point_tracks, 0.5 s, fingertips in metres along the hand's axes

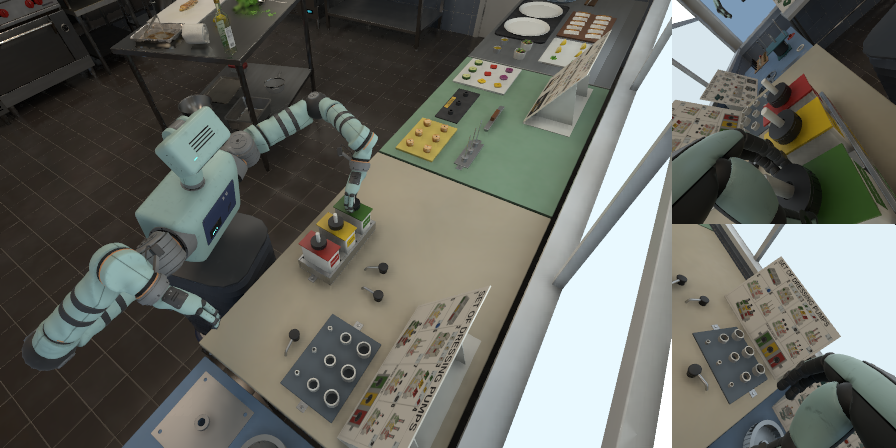R -290 202 793, 6 64 77, 94 21 -25, 57, tips 12 5 104, 20 74 105, 5 74 105. L 53 -68 1194, 7 64 77, 30 -75 60, 42, tips 14 -12 105, 20 -66 106, 5 -66 105. Base. Camera 1019, -7 -64 -77
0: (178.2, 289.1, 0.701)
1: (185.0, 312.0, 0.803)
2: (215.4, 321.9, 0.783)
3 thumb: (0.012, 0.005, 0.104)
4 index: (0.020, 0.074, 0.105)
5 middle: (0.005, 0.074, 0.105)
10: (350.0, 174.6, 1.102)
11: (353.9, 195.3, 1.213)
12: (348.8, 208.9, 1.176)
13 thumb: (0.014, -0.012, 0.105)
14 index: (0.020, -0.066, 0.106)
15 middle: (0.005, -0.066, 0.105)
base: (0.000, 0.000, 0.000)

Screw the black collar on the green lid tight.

0: (178.0, 289.2, 0.700)
1: (184.6, 312.1, 0.802)
2: (215.2, 322.0, 0.783)
3 thumb: (0.012, 0.004, 0.105)
10: (350.3, 175.0, 1.102)
11: (354.6, 197.5, 1.207)
12: (348.0, 207.2, 1.182)
13 thumb: (0.012, -0.026, 0.103)
14 index: (0.020, -0.058, 0.105)
15 middle: (0.005, -0.058, 0.103)
